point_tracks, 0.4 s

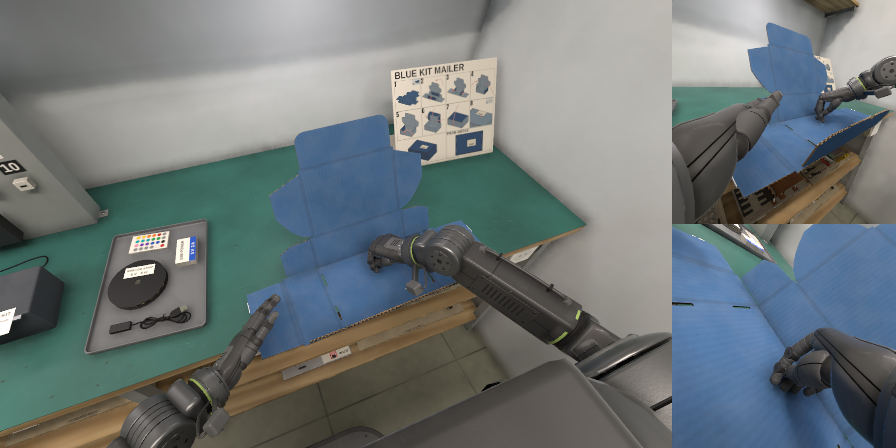R 91 98 687, -13 58 80, -76 -58 30, 0, tips 11 53 99, 18 34 100, 4 35 100, -10 41 100, -23 43 92. L -91 215 528, 78 22 58, 8 89 -44, 24, tips 47 -87 62, 22 -120 82, 3 -128 86, -15 -122 81, -34 -103 72. Base. Head -20 50. Camera 1400, 0 -64 -77
0: (389.7, 237.5, 0.591)
1: (378.6, 269.1, 0.684)
2: (371.6, 263.7, 0.690)
3: (0.011, 0.053, 0.099)
4: (0.018, 0.034, 0.100)
5: (0.004, 0.035, 0.100)
6: (-0.010, 0.041, 0.100)
7: (-0.023, 0.043, 0.092)
10: (212.9, 348.5, 0.458)
11: (283.1, 360.6, 0.518)
12: (282.9, 333.2, 0.538)
13: (0.047, -0.087, 0.062)
14: (0.022, -0.120, 0.082)
15: (0.003, -0.128, 0.086)
16: (-0.015, -0.122, 0.081)
17: (-0.034, -0.103, 0.072)
base: (0.000, 0.000, 0.000)
head: (-0.348, 0.873)

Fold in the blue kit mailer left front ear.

0: (389.5, 239.9, 0.595)
1: (378.6, 271.3, 0.688)
2: (371.6, 265.8, 0.694)
3: (0.011, 0.042, 0.103)
4: (0.020, 0.040, 0.102)
5: (0.002, 0.042, 0.104)
6: (-0.010, 0.044, 0.102)
10: (212.2, 345.1, 0.464)
11: (282.2, 356.4, 0.524)
12: (281.5, 329.5, 0.544)
14: (0.022, -0.121, 0.081)
15: (0.003, -0.129, 0.086)
17: (-0.033, -0.103, 0.072)
